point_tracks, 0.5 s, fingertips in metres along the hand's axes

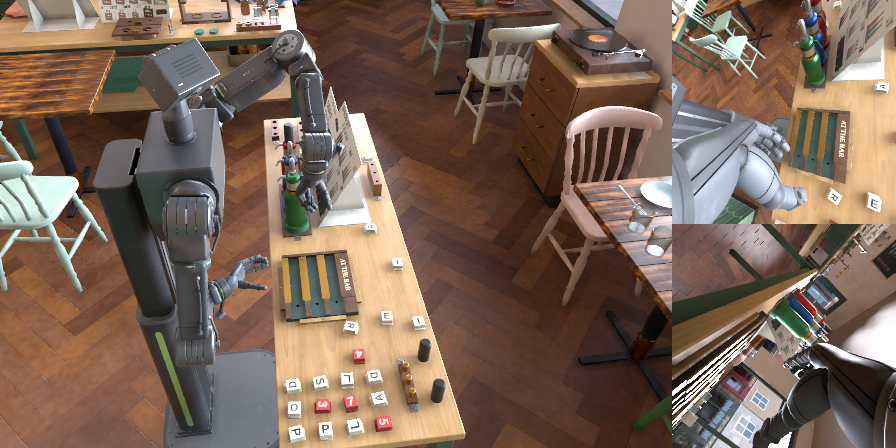R -216 155 1638, 100 -4 3, -5 -67 74, 81, tips 13 -8 104, 17 87 105, 3 87 105, -11 87 102, -23 86 87. L -41 -45 1471, 40 83 40, 74 -3 -67, 46, tips 13 -10 104, 20 -68 105, 5 -68 105, -9 -34 55, -18 -33 50. Base. Camera 1312, -1 -75 -66
0: (222.7, 276.4, 1.634)
1: (262.1, 287.6, 1.601)
2: (263.8, 262.8, 1.676)
3 thumb: (0.013, -0.008, 0.104)
4 index: (0.017, 0.087, 0.105)
5 middle: (0.003, 0.087, 0.105)
6 ring: (-0.011, 0.087, 0.102)
7 little: (-0.023, 0.086, 0.087)
10: (300.9, 167.4, 1.424)
11: (328.6, 205.5, 1.449)
12: (311.0, 206.8, 1.494)
13 thumb: (0.013, -0.010, 0.104)
14 index: (0.020, -0.068, 0.105)
15 middle: (0.005, -0.068, 0.105)
16 ring: (-0.009, -0.034, 0.055)
17 little: (-0.018, -0.033, 0.050)
base: (0.000, 0.000, 0.000)

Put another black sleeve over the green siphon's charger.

0: (222.7, 276.0, 1.636)
1: (262.1, 287.1, 1.602)
2: (263.8, 262.4, 1.677)
7 little: (-0.023, 0.086, 0.086)
10: (300.8, 166.9, 1.426)
11: (328.5, 204.9, 1.451)
12: (310.9, 206.2, 1.495)
17 little: (-0.017, -0.033, 0.050)
base: (0.010, -0.049, -0.002)
